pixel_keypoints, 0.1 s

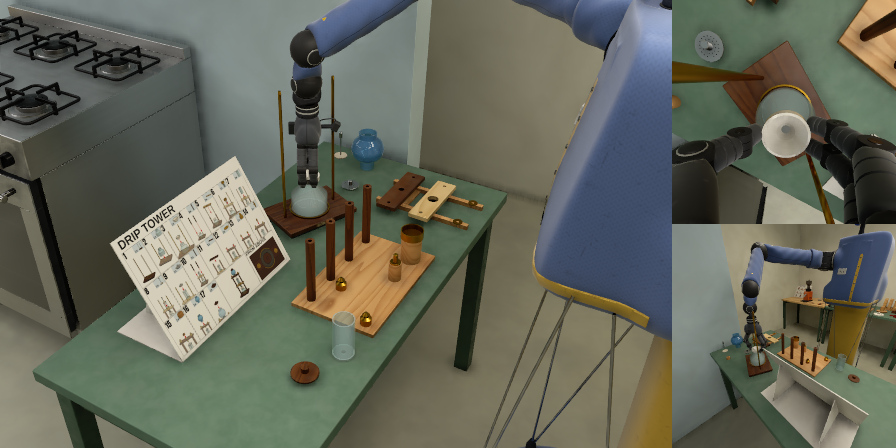R -74 -136 1956, 0 82 57, 0 57 -82, 50, tips 0 -36 176, 15 36 178, -15 36 178. Base. Camera 1136, 0 -82 -57

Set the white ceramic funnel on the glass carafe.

R471365500472416497472432503t500507499i500494498m500494498
